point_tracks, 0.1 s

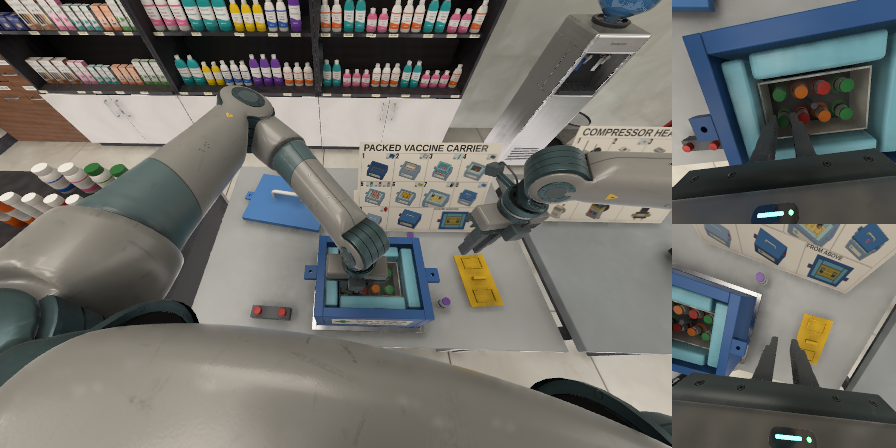R 341 61 569, 0 53 85, 99 -13 8, 23. L 38 172 612, -4 53 85, 100 5 2, 23. Base. Camera 694, 0 -53 -85
0: (498.3, 221.7, 0.467)
1: (461.1, 248.2, 0.567)
2: (477.1, 245.8, 0.570)
10: (353.8, 270.6, 0.510)
11: (356.9, 286.3, 0.612)
12: (341.1, 285.6, 0.611)
base: (0.000, 0.000, 0.000)

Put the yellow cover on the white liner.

0: (499.4, 223.3, 0.470)
1: (460.9, 248.8, 0.571)
2: (479.4, 247.5, 0.573)
10: (353.9, 267.4, 0.494)
11: (357.1, 284.0, 0.596)
12: (340.8, 283.3, 0.595)
